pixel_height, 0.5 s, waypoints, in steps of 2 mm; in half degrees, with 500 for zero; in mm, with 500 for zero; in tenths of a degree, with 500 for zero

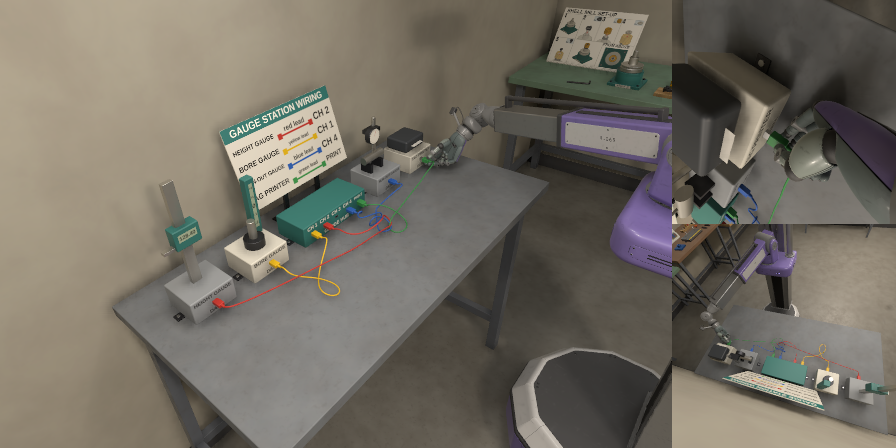R 286 820 1512, -86 12 -50, -3 96 28, 4, tips 20 50 117, 19 75 123, 3 64 125, -8 25 75, -19 28 73. Base. Camera 1720, -4 58 81, 100 6 0

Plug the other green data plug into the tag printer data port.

R426156450500500500496t499513493i500485498m501490496r500500502l503501499 B500500500
